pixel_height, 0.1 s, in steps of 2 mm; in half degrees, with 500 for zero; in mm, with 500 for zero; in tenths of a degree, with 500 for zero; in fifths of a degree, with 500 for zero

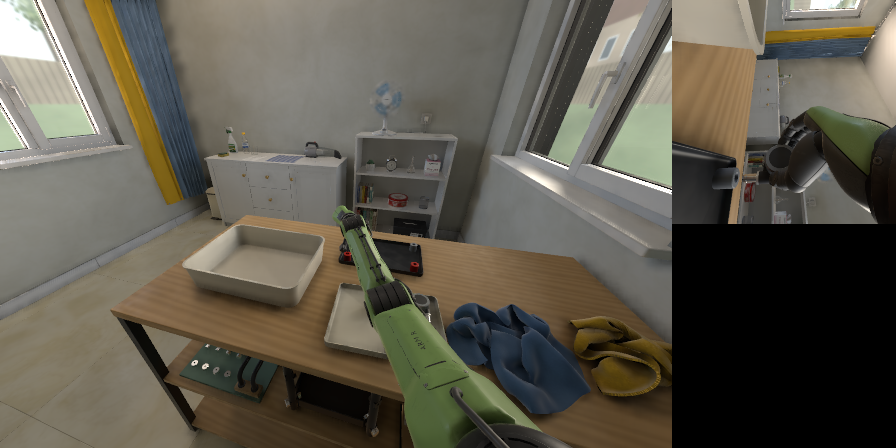R 53 421 817, 42 54 73, -71 -30 63, 42, tips 15 19 124, 24 76 126, 6 76 125, -10 43 56. Base. Head -35 28. Camera 1284, 0 47 88, 100 0 0

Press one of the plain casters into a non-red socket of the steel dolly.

R348221430500499500485t504543483i498477494m500479492r500500500 B500500500
